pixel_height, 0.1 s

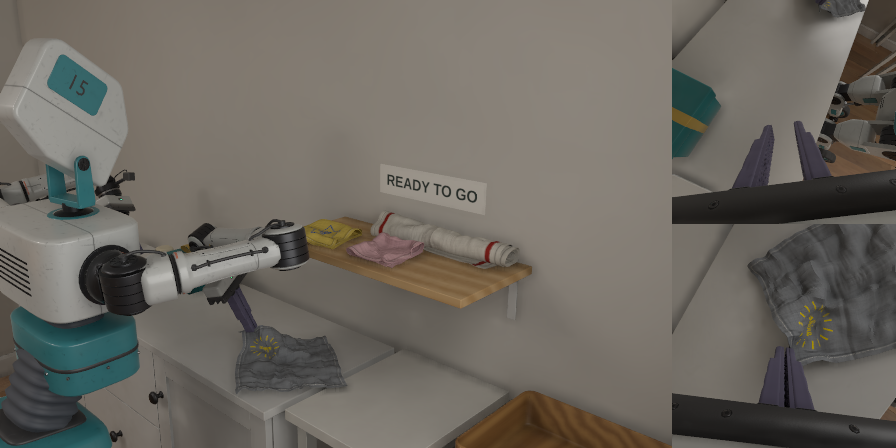R -219 735 1588, 35 92 17, -33 29 -90, 2. L -569 632 1861, 41 85 -33, -22 -26 -94, 30. Base. Camera 839, 0 29 96, 100 1 0

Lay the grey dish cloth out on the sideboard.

R243320102501501504502 L134251207 B500500500
